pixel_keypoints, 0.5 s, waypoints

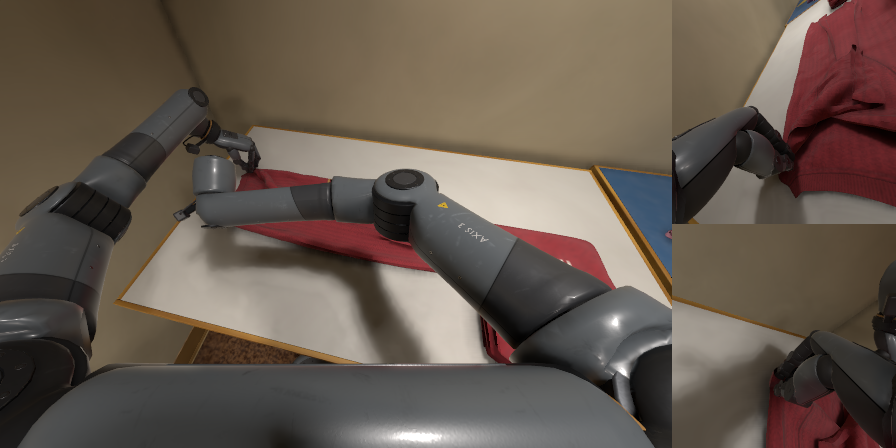R -319 -27 624, 0 58 82, -72 -57 40, 0, tips 15 37 124, 24 52 125, 6 51 126, -13 47 121. L -280 -182 732, 3 58 82, -93 32 -19, 0, tips 15 -40 124, 23 -46 124, 6 -53 125, -13 -48 121. Base. Head 0 55. Camera 534, 0 -57 -82

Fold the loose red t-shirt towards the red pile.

R357432494381483496378477495t506535483i498481491m500488493r500500500 L393363494404414494413410496t507464481i499517491m500513494r500500500 B500500500
